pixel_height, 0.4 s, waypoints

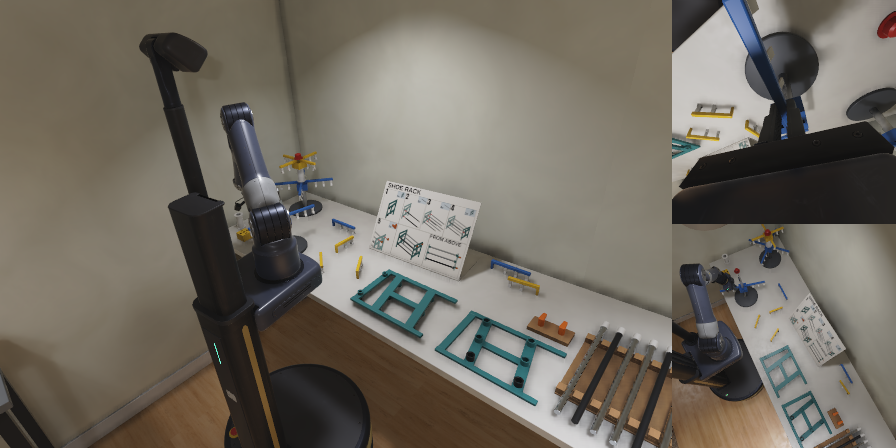R -353 797 1535, 31 93 20, -54 0 84, 11. Base. Camera 960, -5 48 88, 100 10 0

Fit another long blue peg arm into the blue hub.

R271219165500500500516 B500500500
